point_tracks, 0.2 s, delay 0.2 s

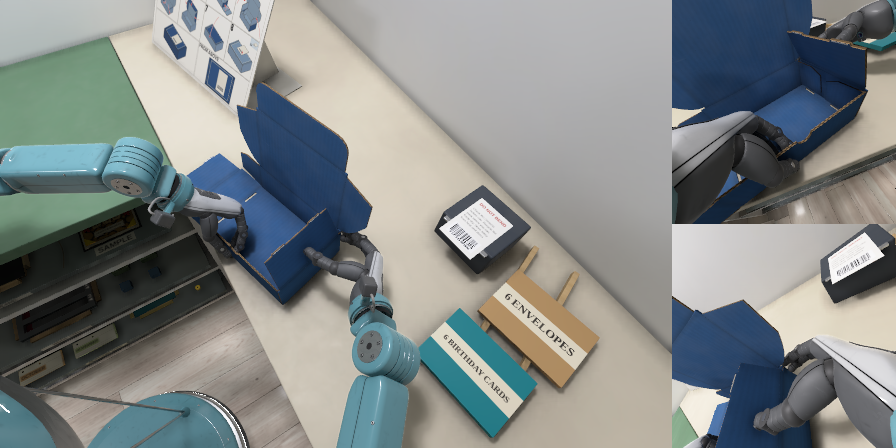R -11 36 635, -75 -45 49, 65 -32 69, 78, tips 18 1 124, 21 94 126, 5 95 125. L -199 47 689, 4 84 54, -77 38 -52, 0, tips 20 -39 123, 26 -52 123, 4 -51 122. Base. Camera 644, 2 -51 -86
0: (385.2, 280.2, 0.576)
1: (309.3, 254.4, 0.601)
2: (346.6, 233.9, 0.669)
3: (0.018, 0.001, 0.124)
4: (0.021, 0.094, 0.126)
5: (0.005, 0.095, 0.125)
10: (215.3, 191.7, 0.624)
11: (224.5, 250.3, 0.684)
12: (234.3, 245.9, 0.694)
13: (0.020, -0.039, 0.123)
14: (0.026, -0.052, 0.123)
15: (0.004, -0.051, 0.122)
base: (0.000, 0.000, 0.000)

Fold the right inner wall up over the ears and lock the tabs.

0: (357.5, 291.6, 0.576)
1: (293.0, 257.9, 0.630)
2: (339.6, 239.1, 0.676)
3: (0.014, 0.000, 0.124)
4: (0.021, 0.093, 0.125)
5: (0.004, 0.092, 0.126)
10: (216.6, 196.4, 0.632)
11: (224.5, 254.0, 0.692)
12: (234.1, 249.7, 0.702)
13: (0.019, -0.068, 0.109)
14: (0.020, -0.038, 0.116)
15: (0.005, -0.047, 0.120)
